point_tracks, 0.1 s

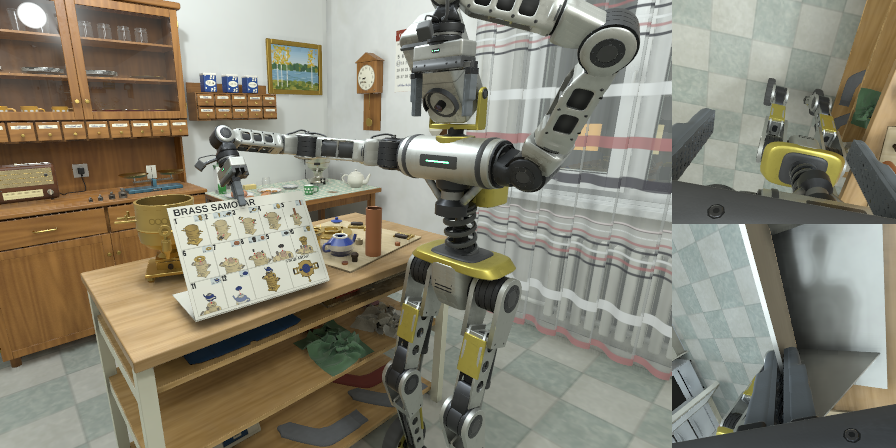R -277 -63 1159, 31 94 -15, -54 30 79, 3. L 206 -224 783, 1 96 27, -63 -20 75, 110. Base. Camera 524, -1 -96 -27
0: (228.9, 163.8, 1.176)
1: (241.4, 200.2, 1.150)
2: (238.7, 202.9, 1.167)
10: (443.2, 43.1, 0.751)
11: (413.8, 109.6, 0.832)
12: (468.3, 108.8, 0.734)
base: (0.000, 0.000, 0.000)

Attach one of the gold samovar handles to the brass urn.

0: (228.6, 166.8, 1.180)
1: (241.6, 203.2, 1.156)
2: (239.0, 205.5, 1.172)
10: (443.4, 43.1, 0.750)
11: (413.9, 109.6, 0.831)
12: (468.5, 108.8, 0.733)
